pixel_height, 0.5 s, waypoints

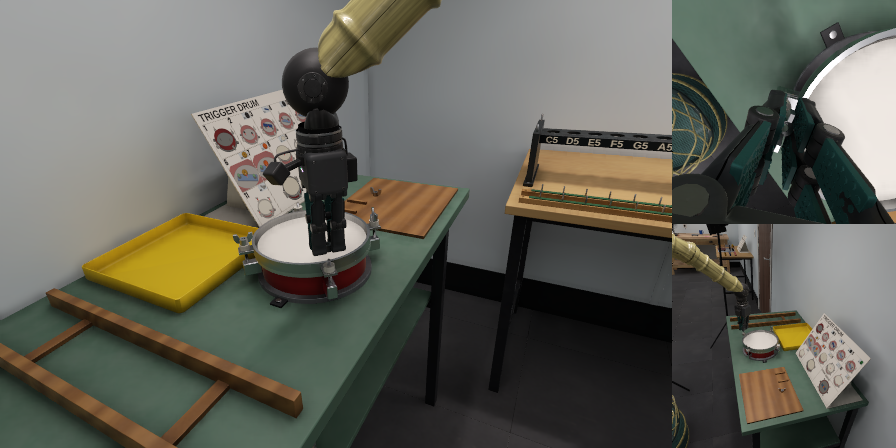R -31 299 557, 0 100 0, -28 0 96, 9. Base. Camera 417, -3 44 90, 100 6 0

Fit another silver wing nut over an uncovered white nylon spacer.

R327252096500500500491 B500500500
